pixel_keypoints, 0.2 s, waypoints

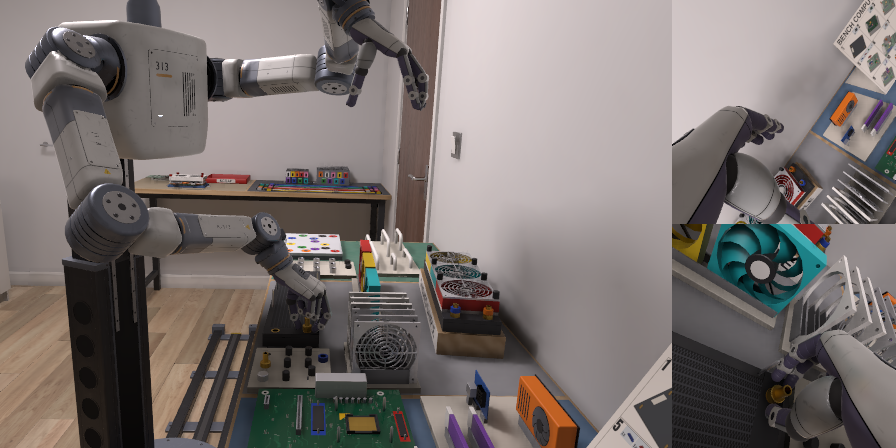R -62 214 1073, -3 98 22, 99 7 -15, 23, tips 15 28 124, 24 66 126, 6 66 125, -10 40 63, -22 40 58. L 82 -210 857, -3 97 22, -92 -12 37, 96, tips 15 12 123, 21 -106 124, 4 -106 125, -13 -107 122, -28 -104 102. Base. Camera 1299, 3 -97 -22

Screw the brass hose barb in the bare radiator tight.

R472567498460648492482646506t500500500i500500500m500500500r500500502l500500500 L550205500 B500500500
